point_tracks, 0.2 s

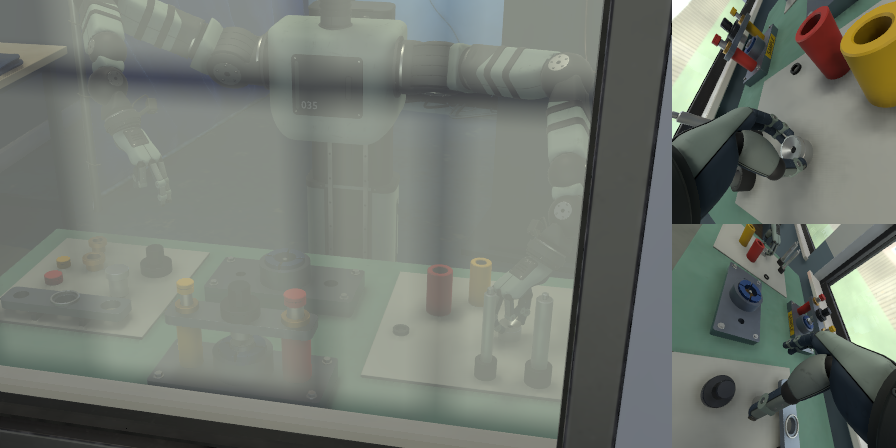R -335 -60 1749, 1 91 42, 65 32 -69, 81, tips 13 -11 103, 20 89 104, 5 90 105, -8 34 55. L 286 162 1602, 1 91 41, 90 -19 40, 31, tips 13 -16 105, 20 -59 106, 5 -59 105, -9 -34 52. Base. Camera 844, -1 -91 -42
0: (143.5, 126.8, 1.699)
1: (135.4, 181.9, 1.784)
2: (164.0, 198.2, 1.714)
3: (0.013, -0.011, 0.103)
4: (0.020, 0.089, 0.104)
5: (0.005, 0.090, 0.105)
6: (-0.008, 0.034, 0.055)
10: (512.9, 255.7, 1.552)
11: (520.6, 317.4, 1.612)
12: (495.4, 324.4, 1.591)
13: (0.013, -0.016, 0.105)
14: (0.020, -0.059, 0.106)
15: (0.005, -0.059, 0.105)
16: (-0.009, -0.034, 0.052)
base: (0.000, 0.000, 0.000)

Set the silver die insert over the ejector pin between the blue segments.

0: (143.6, 126.7, 1.699)
1: (135.5, 181.9, 1.784)
2: (164.2, 198.2, 1.714)
3: (0.013, -0.010, 0.103)
10: (511.8, 244.1, 1.545)
11: (515.8, 307.6, 1.601)
12: (498.1, 312.4, 1.587)
13: (0.013, -0.025, 0.103)
14: (0.019, -0.055, 0.105)
15: (0.005, -0.054, 0.104)
16: (-0.009, -0.034, 0.051)
